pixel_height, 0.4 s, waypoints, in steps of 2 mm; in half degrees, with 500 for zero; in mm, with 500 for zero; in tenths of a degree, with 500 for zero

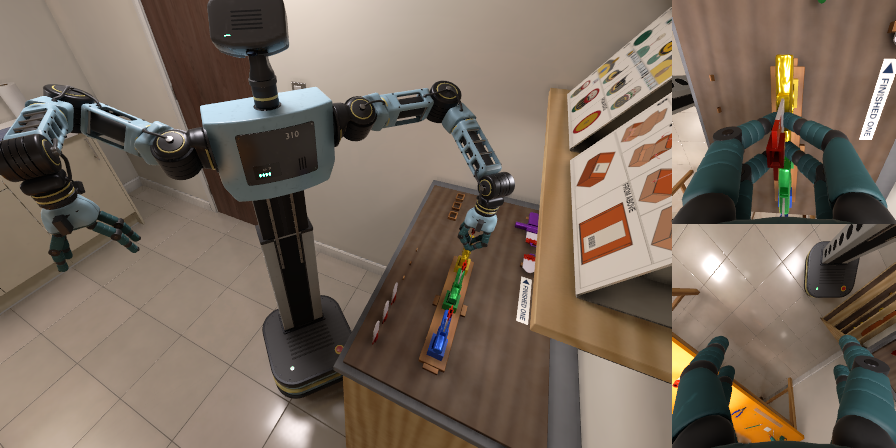R -517 456 452, 0 100 0, 93 0 37, 112, tips 19 -66 131, 19 66 131, -19 66 131, -19 -66 131. L 400 700 687, -4 100 2, 88 5 -48, 0, tips 19 4 129, 19 -8 130, -19 -5 130, -19 4 130. Base. Camera 1725, -2 66 75, 100 3 0

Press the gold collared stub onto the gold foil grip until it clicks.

R099249635500500500500t500500500i500500500m500500500r500500500 L469244508500500500500t500470477i500543460m500541458r500459458 B500500500
